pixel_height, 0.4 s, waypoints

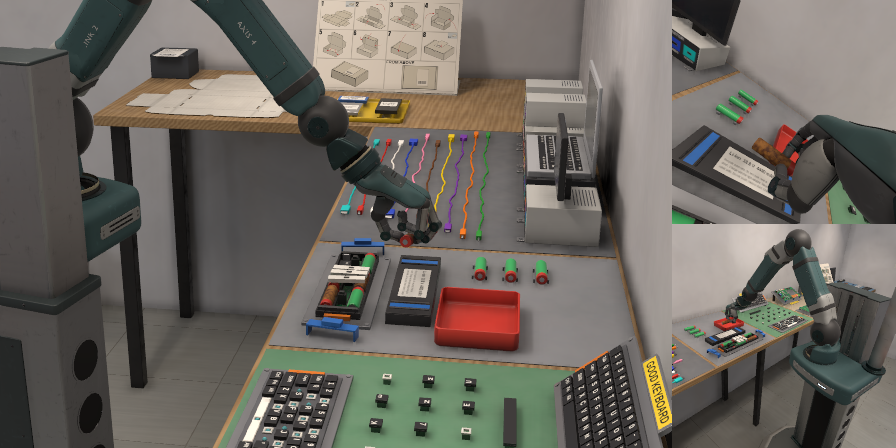R 111 590 1500, 9 99 7, 95 -6 -31, 3, tips 18 34 106, 18 61 108, 6 44 63. Base. Camera 681, 0 35 94, 100 0 0

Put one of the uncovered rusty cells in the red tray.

R466267084499510496497t503521486i505479485m500500500 B500500500
